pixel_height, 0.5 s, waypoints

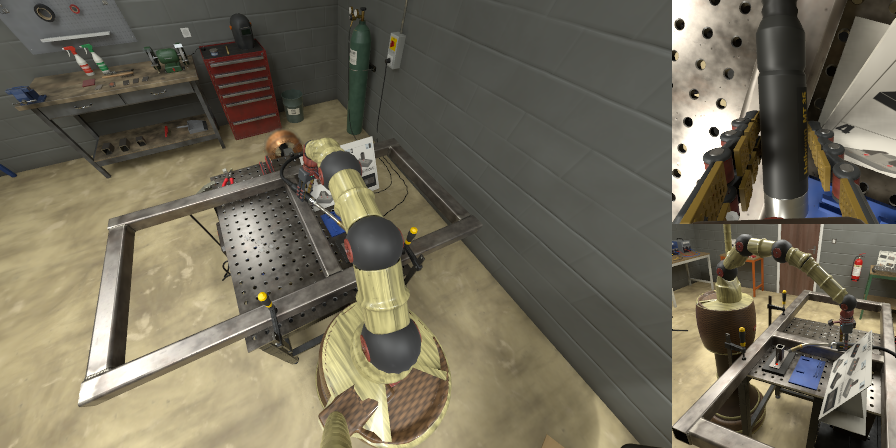R -158 855 802, -23 97 0, 69 17 70, 43. Base. Camera 977, 0 81 58, 100 0 0

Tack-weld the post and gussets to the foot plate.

R306196117504499508483 B500500500
